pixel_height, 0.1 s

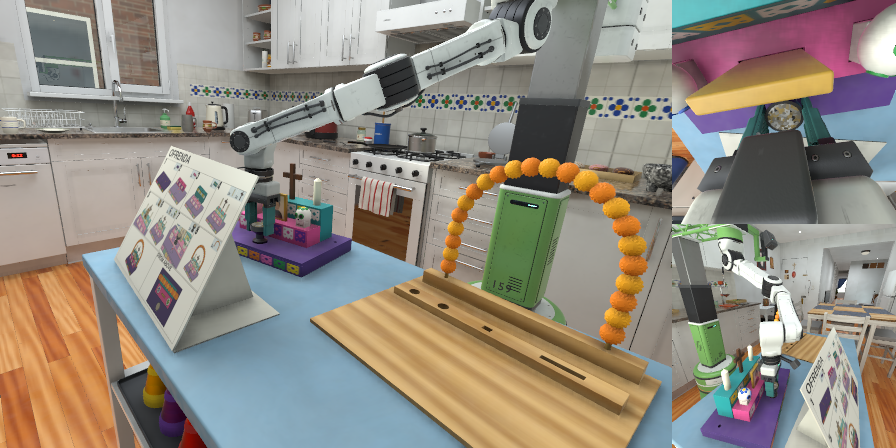R -177 304 887, 1 100 0, 84 0 -55, 48. Base. Camera 375, 2 30 95, 100 -6 0

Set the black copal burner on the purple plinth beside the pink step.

R259227070500500500490 B500500500
